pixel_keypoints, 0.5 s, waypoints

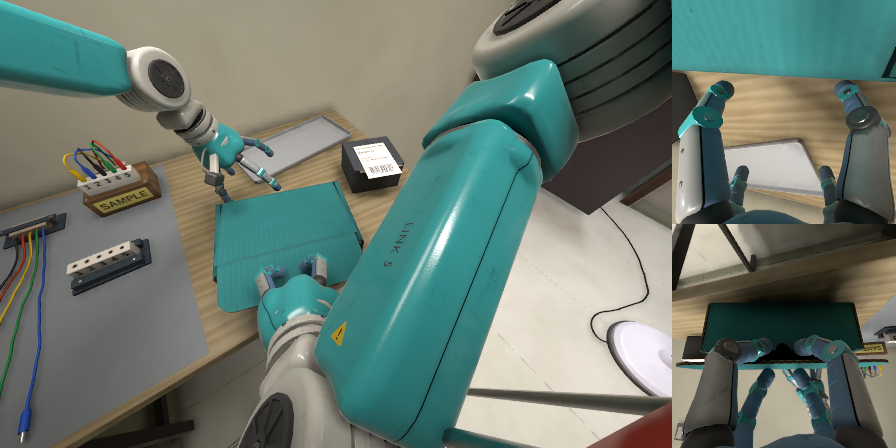R -54 79 305, -23 -16 96, -81 -52 -28, 35, tips 0 -25 123, 23 0 122, 0 23 123, -23 0 122. L -179 -97 476, 29 41 87, -45 86 -25, 126, tips 0 70 123, 70 0 123, 0 -69 123, -70 0 123. Base. Head -17 53. Camera 396, 0 -60 -80

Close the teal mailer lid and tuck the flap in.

R463672401475607437447584462t500506498i493500497m500492497r507500498 L387384537407486524444403530i500500500m500500500r500500500 B500500500
